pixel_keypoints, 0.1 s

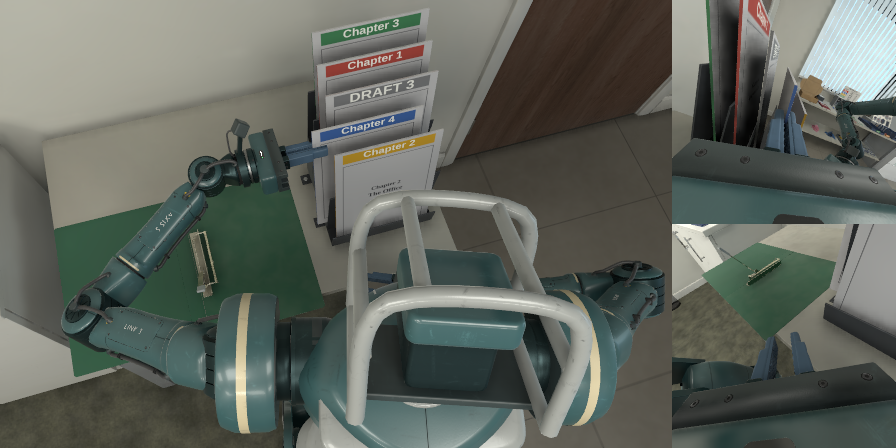R 57 121 1198, -84 -8 53, 31 -87 37, 20. L -29 -137 1079, 96 -26 14, 30 80 -52, 3. Base. Camera 1235, 5 -37 -93

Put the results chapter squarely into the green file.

L419411499483393500481382497 B500500500
